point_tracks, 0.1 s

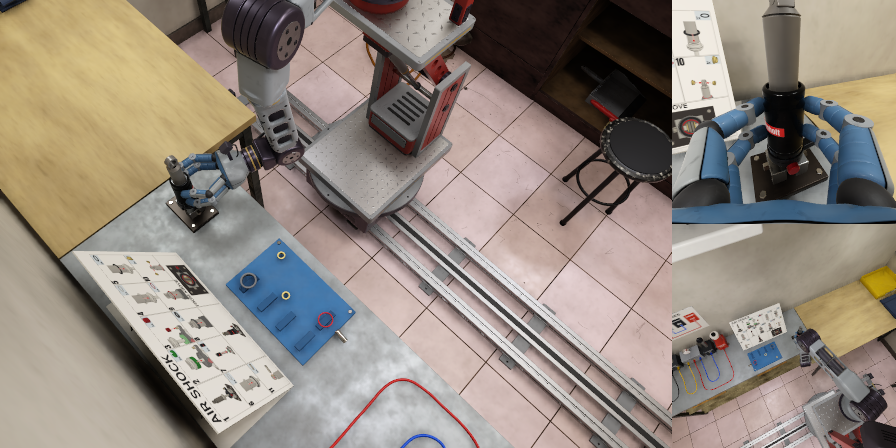R -348 -85 1126, -90 41 -13, -43 -82 37, 39, tips 18 -27 146, 18 28 146, -18 28 146, -18 -27 145. Base. Camera 1907, 6 -43 -90
0: (232.6, 165.5, 1.142)
1: (188.4, 196.5, 1.115)
2: (180.2, 176.2, 1.136)
3: (0.018, -0.027, 0.146)
4: (0.018, 0.028, 0.146)
5: (-0.018, 0.028, 0.146)
6: (-0.018, -0.027, 0.145)
base: (0.000, 0.000, 0.000)

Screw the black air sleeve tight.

0: (233.2, 165.8, 1.142)
1: (187.7, 193.9, 1.118)
2: (181.7, 178.4, 1.134)
3: (0.018, -0.023, 0.145)
4: (0.018, 0.021, 0.145)
5: (-0.018, 0.021, 0.145)
6: (-0.018, -0.021, 0.144)
